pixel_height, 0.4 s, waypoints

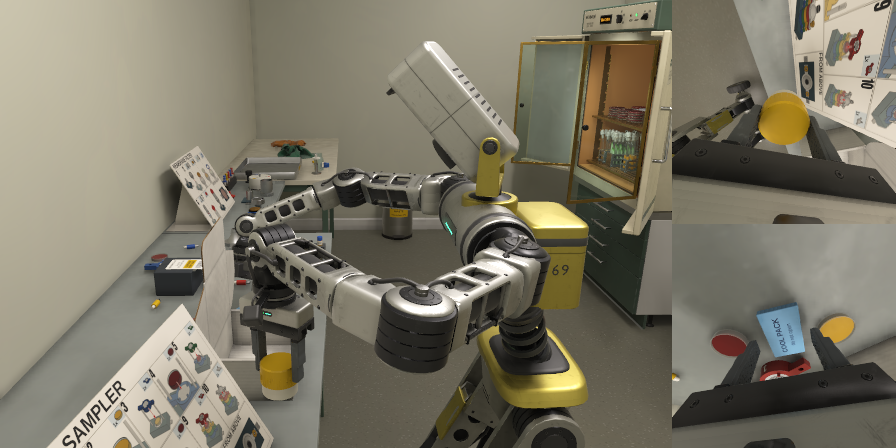R -259 648 1366, -11 97 -22, 90 0 -45, 72. L -97 497 807, 0 100 0, -87 1 50, 61. Base. Camera 687, 0 30 95, 100 1 0

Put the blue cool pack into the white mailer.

R239311016500500500500 L278366191500500500490 B500500500
